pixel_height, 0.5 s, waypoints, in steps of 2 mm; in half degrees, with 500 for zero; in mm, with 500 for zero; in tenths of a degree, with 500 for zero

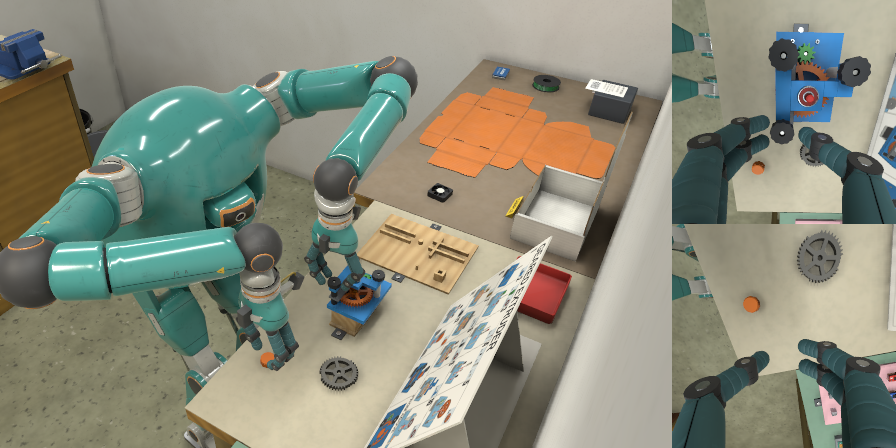R -113 805 639, -1 100 1, 75 2 -66, 29, tips 0 -24 145, 12 22 146, -12 23 146. L 2 810 815, 0 100 1, 84 0 -54, 30, tips 0 24 145, 12 -23 146, -12 -23 147. Base. Camera 1783, 0 64 77, 100 -1 0

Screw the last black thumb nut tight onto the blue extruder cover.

R266349490500500500501t500500500i500500500m500500500 L334277487500379499499t500500500i500500500m500500500 B500500500
